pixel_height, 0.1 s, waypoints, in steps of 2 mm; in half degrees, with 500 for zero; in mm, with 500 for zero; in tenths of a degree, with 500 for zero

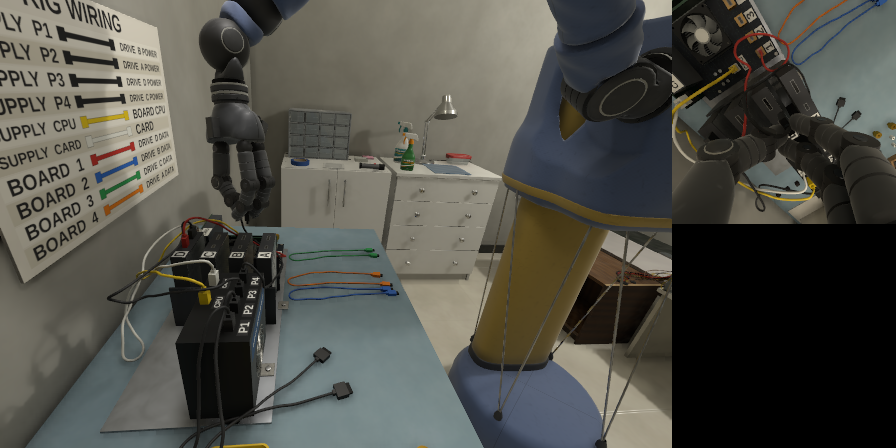R -158 208 513, 10 98 -17, 86 -17 -48, 0, tips 0 -7 177, 15 15 179, -15 4 178. Base. Camera 1231, 3 41 91, 100 -7 0

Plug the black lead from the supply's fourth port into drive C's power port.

R229213506500500500500t500507497i500494498m500495498 B500500500
